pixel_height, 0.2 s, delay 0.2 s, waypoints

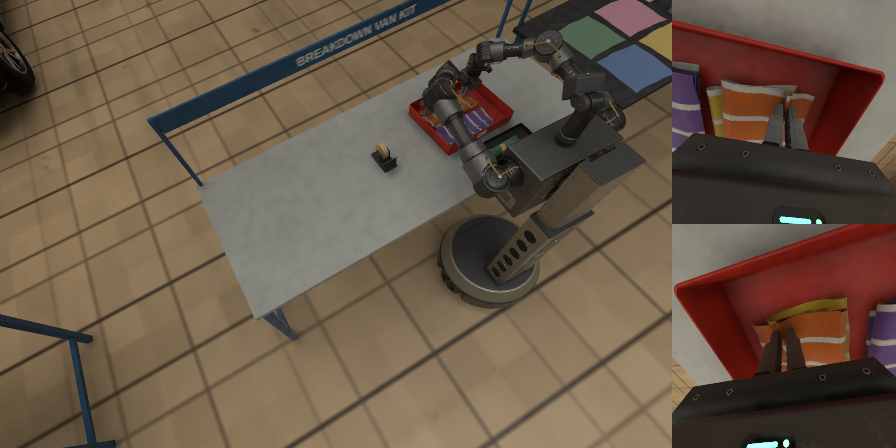R 535 1368 1412, -6 99 12, 49 14 -86, 8. L 343 1370 1301, -7 99 12, -49 -14 86, 5. Base. Camera 1407, -8 89 45, 100 9 0

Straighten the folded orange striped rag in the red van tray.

R463092037500500500497 L428111036501501501497 B500500499
